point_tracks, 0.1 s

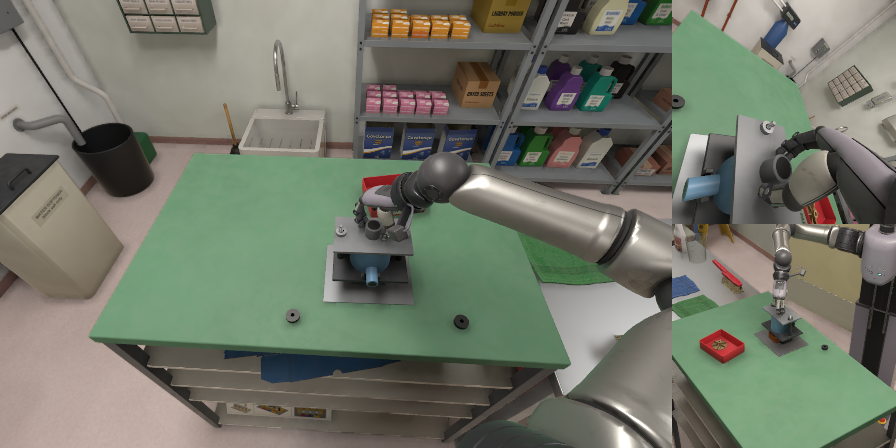R 71 9 621, 0 67 74, -69 -54 49, 38, tips 13 14 104, 20 65 106, 5 64 105, -8 35 53. Base. Head -22 48. Camera 620, 0 -67 -74
0: (378.5, 178.8, 0.532)
1: (383.8, 236.0, 0.607)
2: (361.2, 219.4, 0.635)
3: (0.013, 0.014, 0.104)
4: (0.020, 0.065, 0.106)
5: (0.005, 0.064, 0.105)
6: (-0.008, 0.035, 0.053)
base: (0.000, 0.000, 0.000)
head: (-0.385, 0.837)

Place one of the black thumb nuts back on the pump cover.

0: (379.2, 173.2, 0.523)
1: (384.5, 232.0, 0.598)
2: (361.5, 215.3, 0.626)
6: (-0.008, 0.034, 0.055)
